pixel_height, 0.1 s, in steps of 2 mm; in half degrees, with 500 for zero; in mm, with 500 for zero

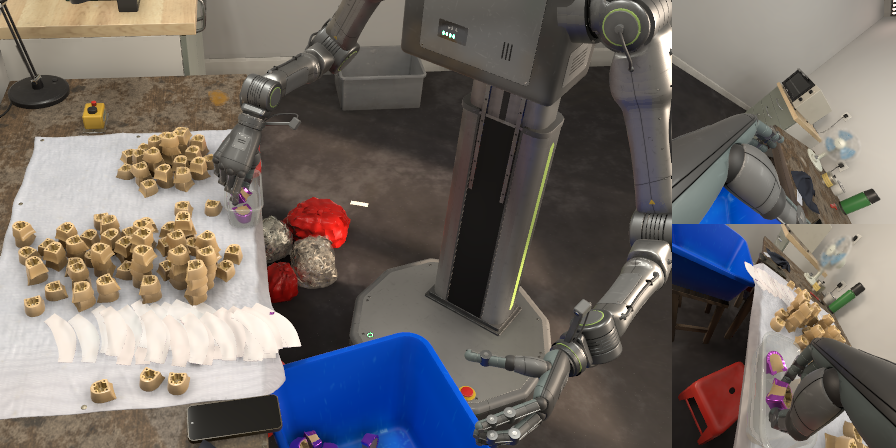R -193 1139 1450, -12 99 5, -36 1 -93, 21, tips 17 29 148, 18 82 149, 8 52 80, -12 50 71, -26 48 65. L 262 1001 774, -100 8 0, 0 -9 100, 114, tips 18 13 147, 25 -124 148, 5 -124 149, -15 -125 145, -33 -123 122. Camera 1915, 2 65 76, 100 -3 0

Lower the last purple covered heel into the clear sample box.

R239193388500500500503t500497500i500503500m500500499r500500499l500500500 L478390457
